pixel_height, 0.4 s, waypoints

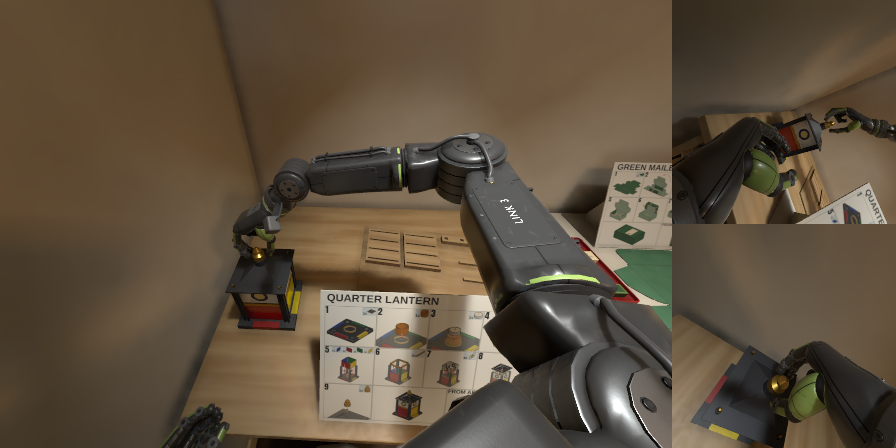R -184 448 405, -1 100 0, -100 -1 9, 33, tips 15 23 125, 24 70 125, 6 71 125, -10 40 66, -21 39 59. L -203 528 95, 62 -8 78, 75 -26 -61, 26, tips 15 -27 124, 21 -67 125, 4 -67 126, -12 -68 122, -27 -70 109. Base. Camera 679, 0 66 75, 100 0 0

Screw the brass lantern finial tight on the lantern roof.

R258250229500424499500t500500500i500500500m500501500r500500499l500500501 L214421151500500500499t500500500i500500500m500500500r500501500l500500500 B500500500
